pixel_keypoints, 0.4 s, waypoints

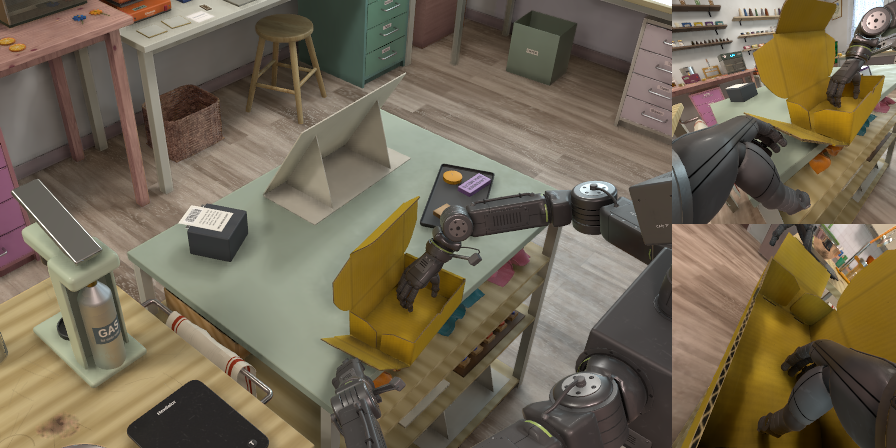R 196 175 1722, 3 75 66, -83 38 -40, 60, tips 12 3 105, 18 75 105, 4 76 105, -11 76 102, -23 77 90. L 63 313 1472, 37 43 82, 48 67 -57, 60, tips 13 -3 104, 18 -76 105, 3 -75 105, -10 -76 102, -23 -76 91. Base. Camera 2027, 1 -78 -62

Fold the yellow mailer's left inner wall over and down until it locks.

R585562504600604504569630504t500501500i500500501m499507502r500500500l500499501 L528652504550713505536656505t500500500i500500500m500500500r500500500l500498500 B500500500
